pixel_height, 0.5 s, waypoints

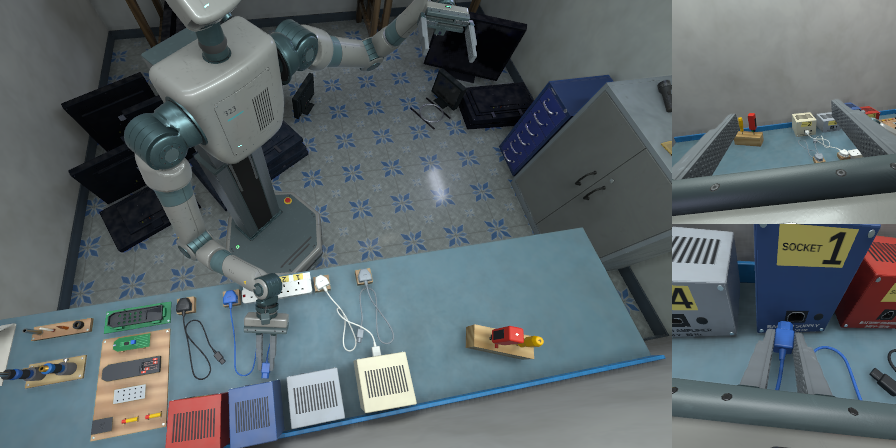R -190 1101 13, -3 54 -84, -100 0 4, 25. L 335 601 809, -3 7 -100, -99 -11 2, 128. Base. Camera 1150, 3 91 42, 100 -3 0

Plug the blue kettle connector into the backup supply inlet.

R257367054500476500475 L448052549 B500500500
